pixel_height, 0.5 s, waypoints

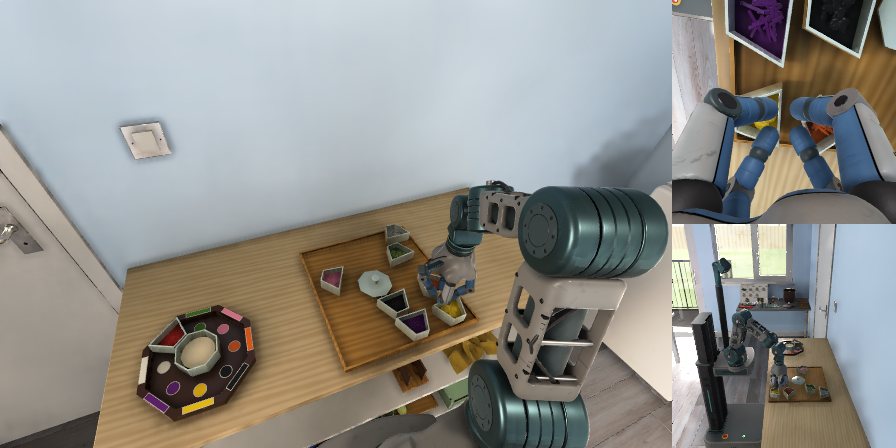R 273 641 480, -1 100 0, 30 0 96, 24, tips 0 -21 157, 22 0 157, 0 21 157, -21 0 157. Base. Camera 724, 0 65 76, 100 0 0

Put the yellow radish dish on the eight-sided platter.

R448292076500507499501t500500501i500500501m500500500r499500501 B500500500
